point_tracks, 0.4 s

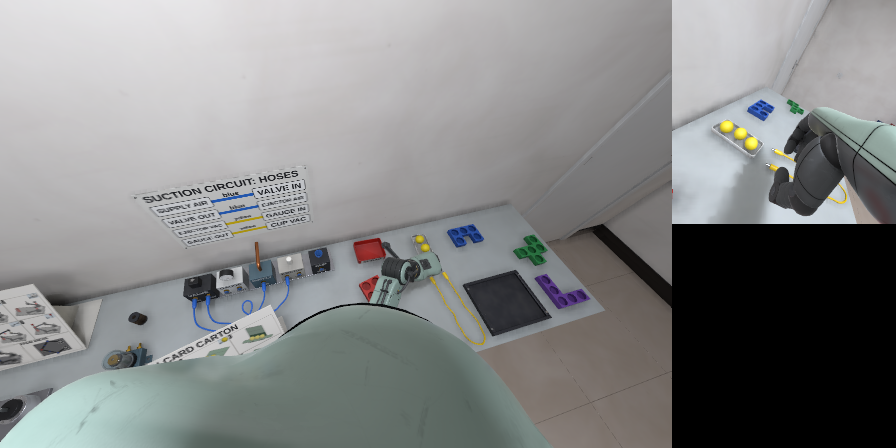R 315 165 913, 14 39 91, 94 -34 0, 13, tips 22 33 129, 23 79 130, 8 52 90, -13 48 79. Base. Head 20 55. Camera 993, 0 -58 -82
0: (424.7, 258.6, 0.803)
1: (414.1, 268.1, 0.913)
2: (422.4, 265.1, 0.913)
3: (0.022, 0.033, 0.129)
4: (0.023, 0.079, 0.130)
5: (0.008, 0.052, 0.090)
6: (-0.013, 0.048, 0.079)
base: (0.000, 0.000, 0.000)
head: (0.353, 0.953)

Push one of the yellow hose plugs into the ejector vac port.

0: (441.1, 267.6, 0.861)
1: (430.2, 277.0, 0.968)
2: (437.8, 273.9, 0.969)
5: (0.008, 0.052, 0.089)
